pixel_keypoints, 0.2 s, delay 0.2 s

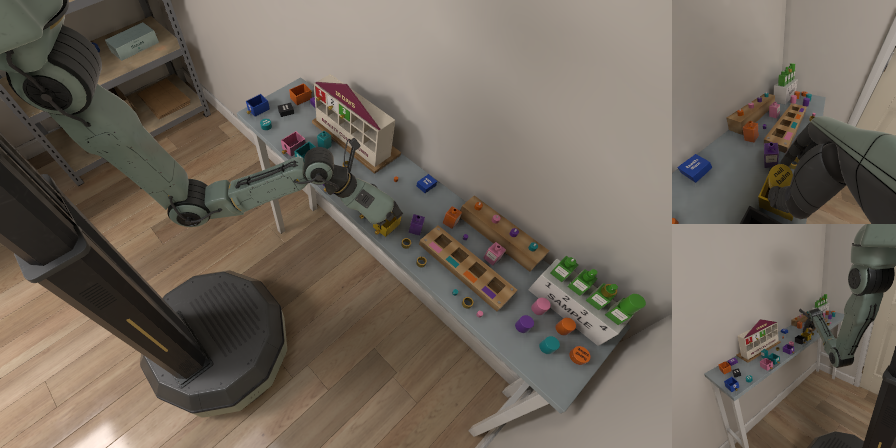R 143 -43 1130, 37 17 91, 71 58 -40, 19, tips 19 30 149, 20 83 150, 8 54 76, -13 52 67. Base. Camera 1008, -2 -55 -83

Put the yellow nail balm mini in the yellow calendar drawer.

R537465505547476501554482507t500510498i501490498m500500500r500500500 B500500500
